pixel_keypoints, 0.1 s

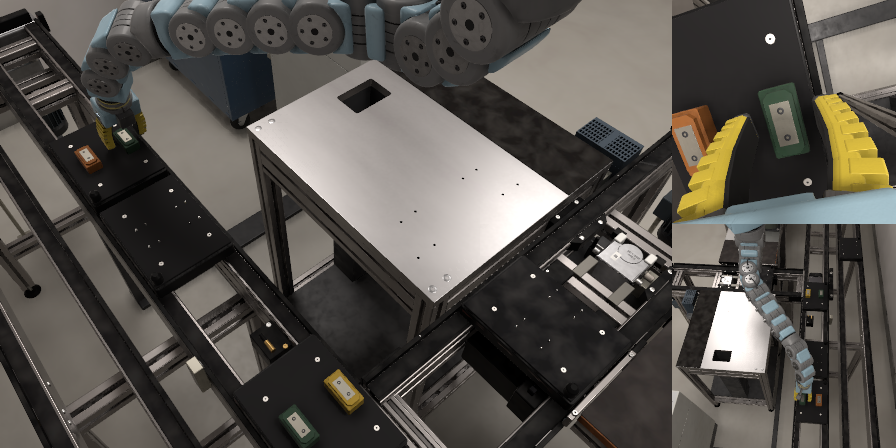R -463 -193 1277, -17 42 89, 77 -50 38, 52. Base. Camera 1800, -1 -61 -79

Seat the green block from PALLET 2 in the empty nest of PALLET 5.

R276303483272364485300344484 B500500500
